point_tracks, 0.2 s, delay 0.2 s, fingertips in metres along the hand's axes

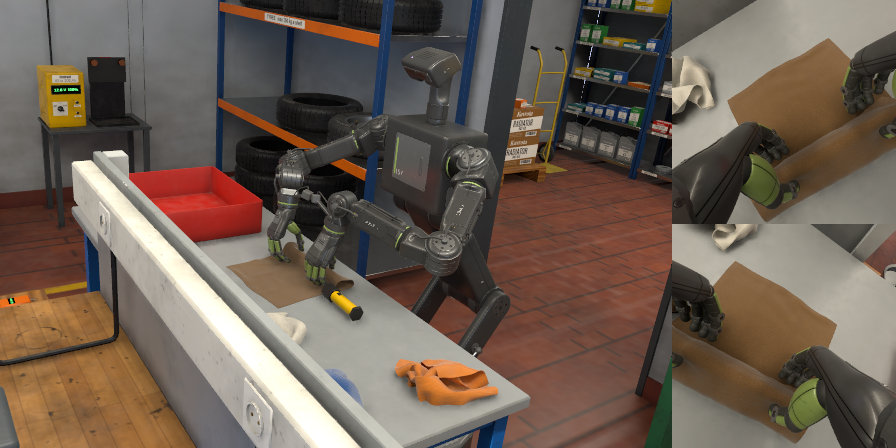R -126 86 1963, 38 81 45, -75 55 -37, 39, tips 15 20 124, 21 74 125, 4 74 125, -12 74 122, -28 76 109. L -34 133 1857, 18 69 70, 75 -56 35, 39, tips 15 -20 124, 21 -74 125, 4 -74 125, -13 -75 121, -27 -76 109. Base. Camera 1670, 8 -93 -36
0: (275.4, 219.2, 1.910)
1: (300.1, 246.4, 1.974)
2: (284.8, 257.8, 1.953)
3 thumb: (0.015, 0.020, 0.124)
4 index: (0.021, 0.074, 0.125)
5 middle: (0.004, 0.074, 0.125)
6 ring: (-0.012, 0.074, 0.122)
7 little: (-0.028, 0.076, 0.109)
10: (313.9, 242.0, 1.773)
11: (330.7, 264.5, 1.868)
12: (314.7, 276.8, 1.847)
13 thumb: (0.015, -0.020, 0.124)
14 index: (0.021, -0.074, 0.125)
15 middle: (0.004, -0.074, 0.125)
16 ring: (-0.013, -0.075, 0.121)
17 little: (-0.027, -0.076, 0.109)
base: (0.000, 0.000, 0.000)

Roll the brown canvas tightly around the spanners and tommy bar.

0: (281.4, 209.9, 1.910)
1: (302.3, 240.7, 1.973)
2: (285.0, 250.8, 1.944)
3 thumb: (0.015, 0.017, 0.124)
4 index: (0.021, 0.077, 0.125)
5 middle: (0.004, 0.077, 0.125)
6 ring: (-0.012, 0.076, 0.122)
7 little: (-0.028, 0.079, 0.109)
10: (319.7, 231.6, 1.776)
11: (333.3, 258.8, 1.866)
12: (315.0, 269.4, 1.839)
13 thumb: (0.015, -0.018, 0.124)
14 index: (0.021, -0.077, 0.125)
15 middle: (0.004, -0.076, 0.125)
16 ring: (-0.013, -0.076, 0.121)
17 little: (-0.027, -0.078, 0.109)
